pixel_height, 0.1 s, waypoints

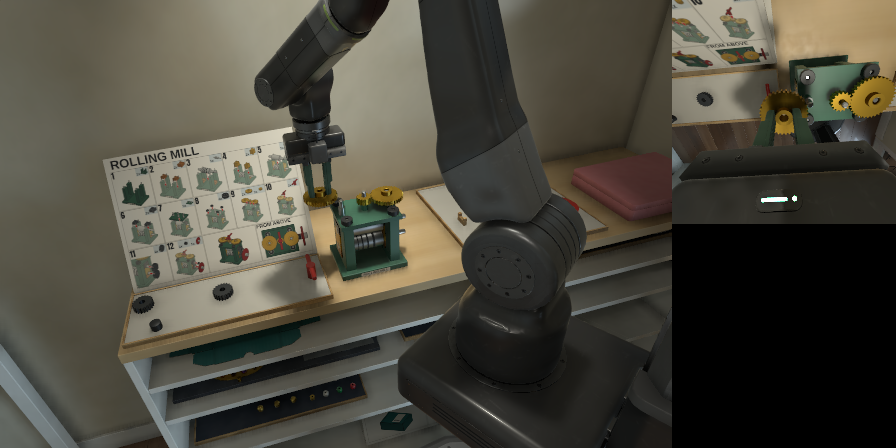R -71 425 770, -1 100 0, 97 1 25, 23. Camera 629, -5 55 83, 100 9 0

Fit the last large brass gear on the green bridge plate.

R336183209500500499477
